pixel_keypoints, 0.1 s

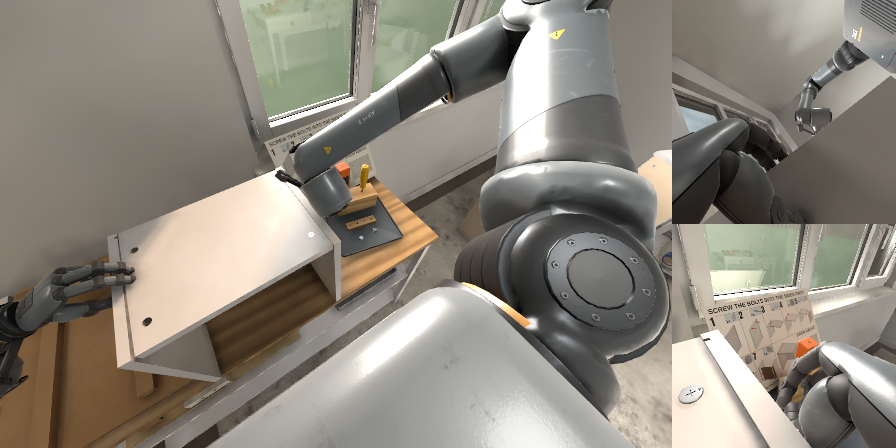R -71 -67 639, -44 37 82, 40 -73 55, 0, tips 13 46 105, 24 52 109, 6 44 71, -13 40 63. L -403 121 451, 71 -6 70, -45 73 52, 51, tips 16 -13 124, 27 -80 125, 6 -81 124, -13 -40 67. Base. Head -33 54. Camera 1519, -1 -60 -80

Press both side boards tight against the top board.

R486425502468465504472458504t504496502i500498499m500500500r500500500 L203622554298608533299583552t501477497i498527493m500530489r500500500 B500500500
